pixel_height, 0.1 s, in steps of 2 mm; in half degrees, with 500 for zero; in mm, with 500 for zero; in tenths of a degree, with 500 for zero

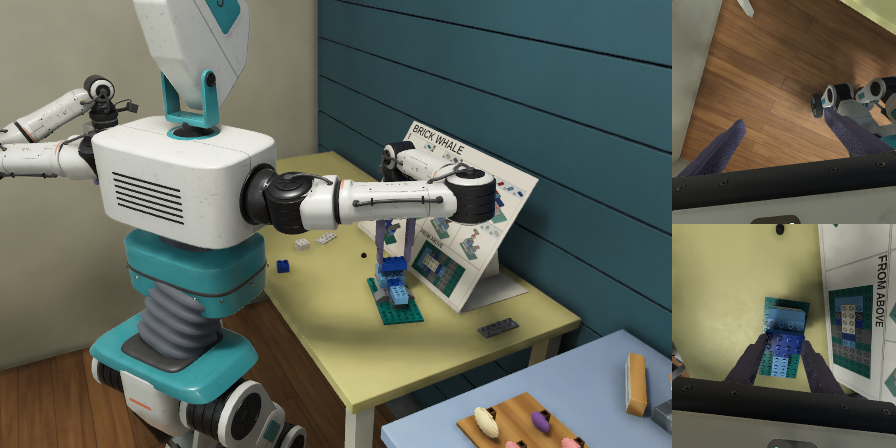R 149 681 1170, 0 100 0, 99 0 14, 56. L -585 596 1389, 0 100 0, 88 0 -48, 128. Base. Camera 1569, 1 45 89, 100 -1 0

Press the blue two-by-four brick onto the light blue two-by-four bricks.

R392260437500499500490 L115184486 B500500500
